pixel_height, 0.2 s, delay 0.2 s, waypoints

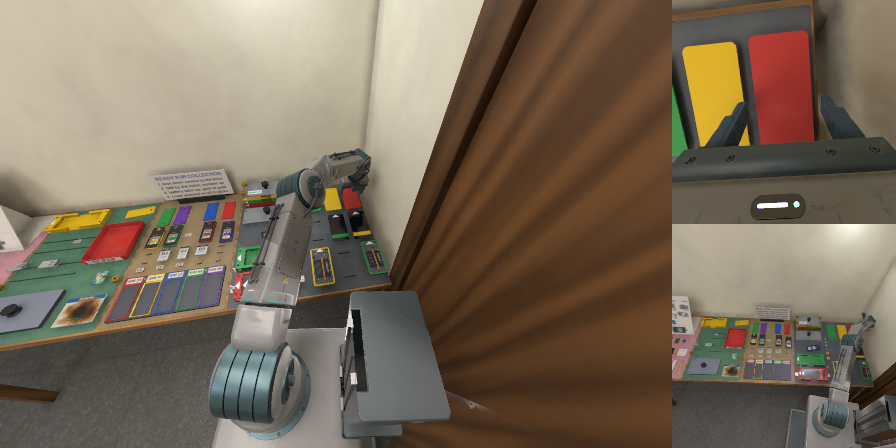R 70 655 803, -7 93 35, 99 1 16, 82. Base. Head -91 47. Camera 704, 0 74 68, 100 0 0

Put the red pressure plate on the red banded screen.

R350193027 B500500500 E501500
